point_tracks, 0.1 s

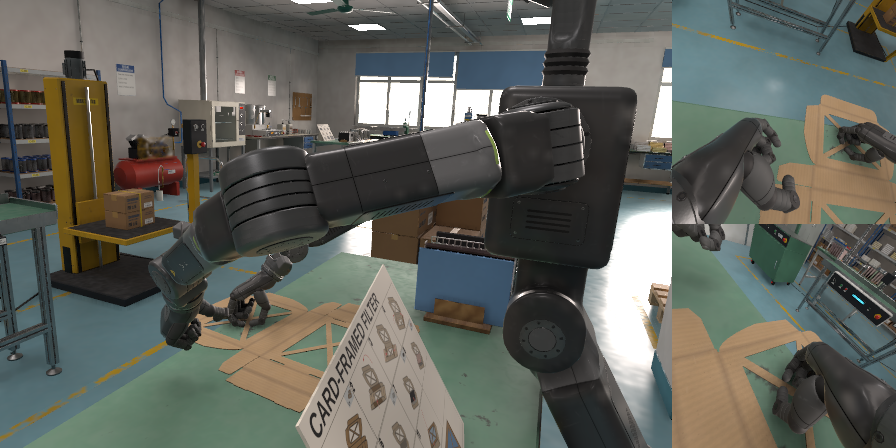R -211 246 1119, -3 100 6, -100 -2 -9, 1, tips 18 34 106, 18 57 108, 7 43 74, -10 41 66, -21 39 60. L -242 193 898, 44 48 76, 87 -42 -25, 28, tips 16 -17 107, 16 -77 107, 6 -43 75, -10 -40 66, -21 -39 59. Base. Camera 502, 4 -97 -23
0: (246.3, 277.0, 1.112)
1: (250.2, 327.4, 1.120)
2: (240.9, 327.4, 1.118)
3: (0.018, 0.034, 0.106)
4: (0.018, 0.057, 0.108)
5: (0.007, 0.043, 0.074)
6: (-0.010, 0.041, 0.066)
7: (-0.021, 0.039, 0.060)
10: (161.6, 302.9, 0.807)
11: (217.6, 320.4, 0.892)
12: (197.1, 329.8, 0.904)
13: (0.016, -0.017, 0.107)
14: (0.016, -0.077, 0.107)
15: (0.006, -0.043, 0.075)
16: (-0.010, -0.040, 0.066)
17: (-0.021, -0.039, 0.059)
base: (0.000, 0.000, 0.000)

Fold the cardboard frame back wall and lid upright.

0: (246.3, 277.5, 1.112)
1: (249.9, 327.9, 1.120)
2: (241.3, 327.9, 1.118)
3: (0.018, 0.037, 0.104)
4: (0.020, 0.052, 0.105)
5: (0.007, 0.043, 0.071)
6: (-0.010, 0.041, 0.063)
7: (-0.020, 0.039, 0.057)
10: (161.5, 302.8, 0.808)
11: (217.6, 320.5, 0.892)
12: (197.0, 329.9, 0.904)
13: (0.016, -0.016, 0.106)
14: (0.016, -0.076, 0.107)
17: (-0.022, -0.039, 0.059)
